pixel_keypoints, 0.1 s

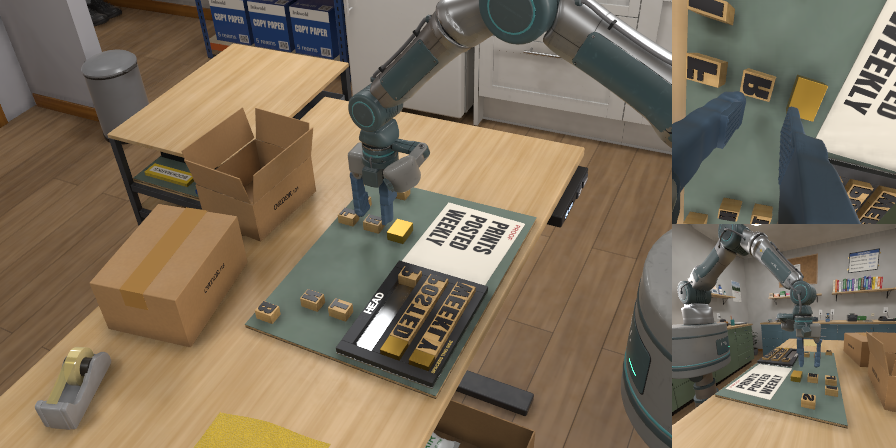R 96 -17 1483, 10 78 61, 86 24 -45, 40. Base. Camera 982, -10 -78 -62

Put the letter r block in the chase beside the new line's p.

R539407514530476514557486514 B500500500
